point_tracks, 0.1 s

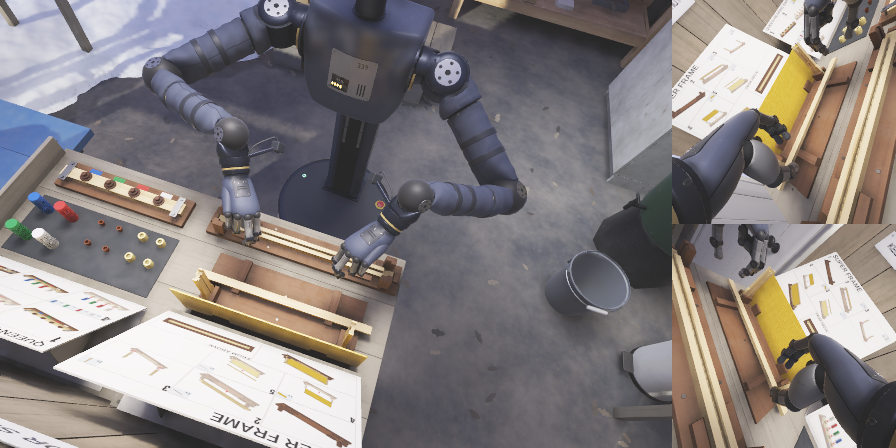R -207 18 887, -20 72 66, 40 68 -62, 37, tips 15 21 124, 24 73 125, 6 72 125, -10 40 66, -21 39 60. L 31 97 874, -21 67 71, 79 -31 52, 37, tips 15 -20 124, 24 -72 125, 7 -73 125, -10 -40 66, -21 -40 59. Base. Camera 938, 10 -46 -88
0: (248.5, 190.3, 0.808)
1: (242.7, 222.4, 0.905)
2: (248.9, 239.3, 0.869)
3: (0.015, 0.021, 0.124)
4: (0.024, 0.073, 0.125)
5: (0.006, 0.072, 0.125)
6: (-0.010, 0.040, 0.066)
7: (-0.021, 0.039, 0.060)
10: (362.0, 231.0, 0.788)
11: (358.0, 260.8, 0.889)
12: (338.5, 270.1, 0.859)
13: (0.015, -0.020, 0.124)
14: (0.024, -0.072, 0.125)
15: (0.007, -0.073, 0.125)
16: (-0.010, -0.040, 0.066)
17: (-0.021, -0.040, 0.059)
base: (0.000, 0.000, 0.000)

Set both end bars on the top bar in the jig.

0: (244.8, 189.4, 0.804)
1: (230.5, 226.5, 0.884)
2: (242.4, 241.6, 0.853)
3: (0.015, 0.020, 0.124)
4: (0.024, 0.072, 0.125)
6: (-0.010, 0.041, 0.065)
10: (365.3, 232.9, 0.778)
11: (363.6, 270.9, 0.865)
12: (340.9, 275.5, 0.840)
16: (-0.010, -0.040, 0.065)
